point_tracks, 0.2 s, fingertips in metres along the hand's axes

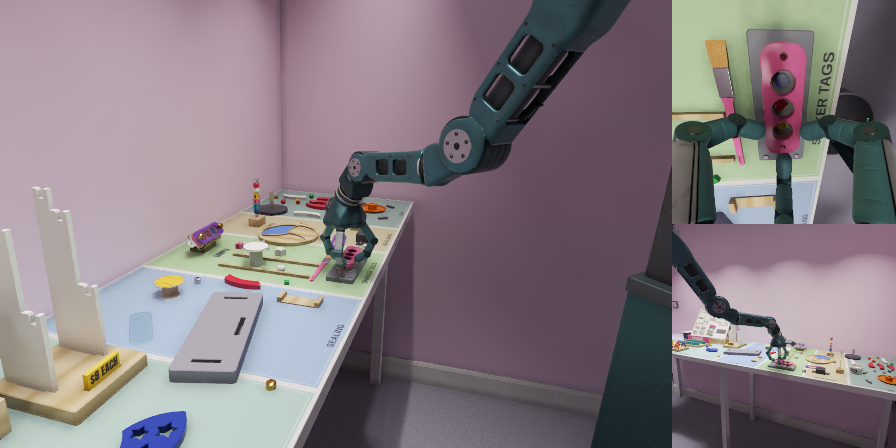R 24 91 1056, 4 96 28, 70 18 -69, 39, tips 0 -31 137, 24 14 137, -20 12 135. Base. Camera 428, 3 -95 -30
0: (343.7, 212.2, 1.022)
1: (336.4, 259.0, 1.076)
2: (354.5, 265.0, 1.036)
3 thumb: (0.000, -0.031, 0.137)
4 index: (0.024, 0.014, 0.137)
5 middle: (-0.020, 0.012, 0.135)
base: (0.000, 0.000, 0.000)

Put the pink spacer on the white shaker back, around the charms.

0: (343.7, 215.9, 1.024)
1: (338.5, 263.1, 1.074)
2: (352.0, 267.8, 1.044)
3 thumb: (0.000, -0.028, 0.135)
4 index: (0.021, 0.010, 0.135)
5 middle: (-0.020, 0.010, 0.134)
